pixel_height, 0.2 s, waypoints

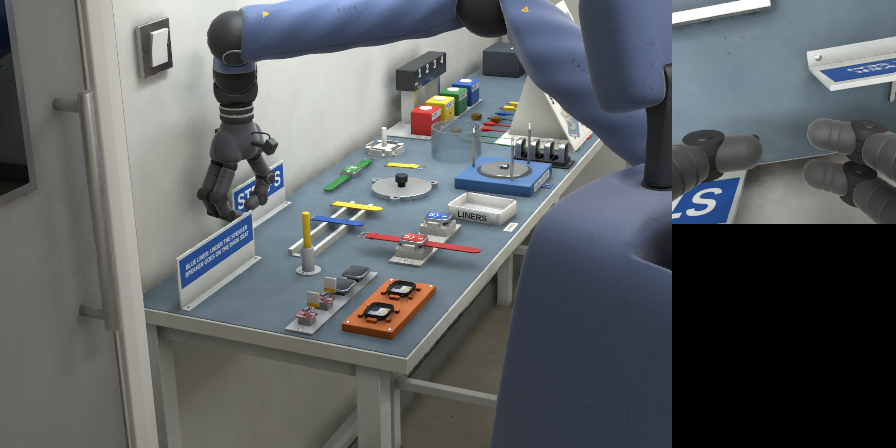R -198 702 1903, -3 100 1, -63 -1 -78, 28, tips 0 -26 158, 15 25 160, -15 25 161. Base. Camera 768, -1 36 93, 100 3 0

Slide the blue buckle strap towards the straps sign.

R224223065500500500501t500500500i500500500m500500500 B500500500
